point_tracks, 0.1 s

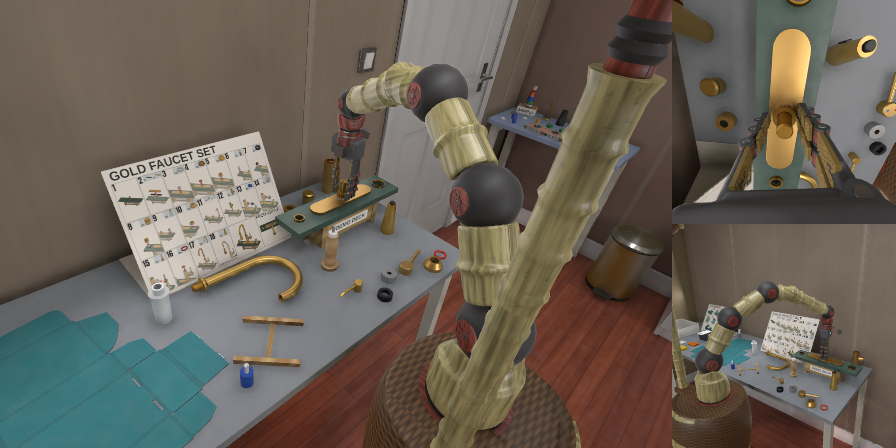R 22 -109 1328, -9 82 57, 79 41 -45, 44. Base. Camera 818, 9 -81 -57
0: (346.1, 153.8, 1.260)
1: (334.0, 184.7, 1.343)
2: (350.2, 192.2, 1.314)
base: (0.000, 0.000, 0.000)

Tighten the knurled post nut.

0: (346.0, 153.8, 1.260)
1: (334.3, 187.2, 1.330)
2: (349.6, 189.6, 1.326)
